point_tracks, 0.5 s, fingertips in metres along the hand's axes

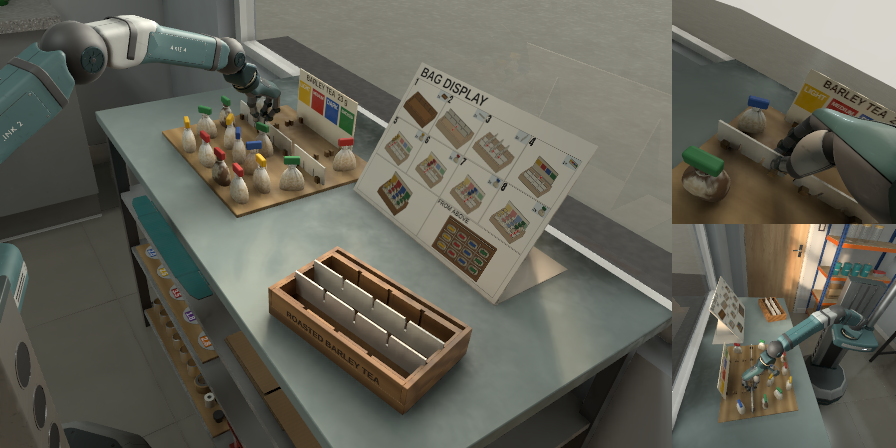R -191 -268 1407, -23 63 74, 83 -27 49, 0, tips 15 40 125, 21 54 126, 4 55 125. Base. Camera 642, 5 -82 -57
0: (265.0, 76.5, 1.318)
1: (255.0, 116.7, 1.402)
2: (262.1, 115.3, 1.412)
3 thumb: (0.015, 0.040, 0.125)
4 index: (0.021, 0.054, 0.126)
5 middle: (0.004, 0.055, 0.125)
base: (0.000, 0.000, 0.000)

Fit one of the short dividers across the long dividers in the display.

0: (264.8, 63.5, 1.300)
1: (254.6, 105.0, 1.385)
2: (261.9, 103.6, 1.394)
3 thumb: (0.016, 0.048, 0.122)
4 index: (0.020, 0.048, 0.124)
5 middle: (0.004, 0.051, 0.124)
base: (0.000, 0.000, -0.001)
